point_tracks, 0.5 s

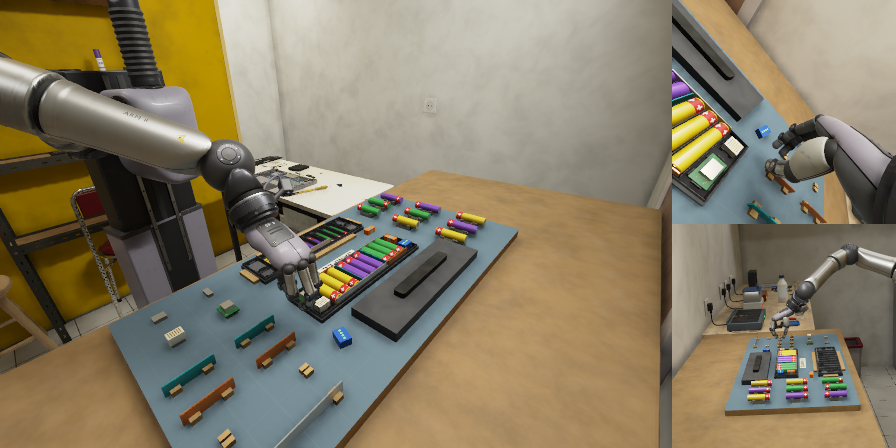R -49 100 422, 10 91 41, 71 22 -67, 14, tips 13 26 105, 20 53 106, 5 52 105, -8 34 55. Base. Camera 350, -4 -90 -44
0: (285.3, 215.3, 0.373)
1: (292.1, 290.6, 0.433)
2: (307.6, 299.9, 0.411)
3: (0.013, 0.026, 0.105)
4: (0.020, 0.053, 0.106)
5: (0.005, 0.052, 0.105)
6: (-0.008, 0.034, 0.055)
base: (0.000, 0.000, 0.000)

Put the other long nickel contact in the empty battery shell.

0: (271.1, 297.1, 0.255)
1: (283.0, 387.6, 0.313)
2: (304.7, 407.7, 0.290)
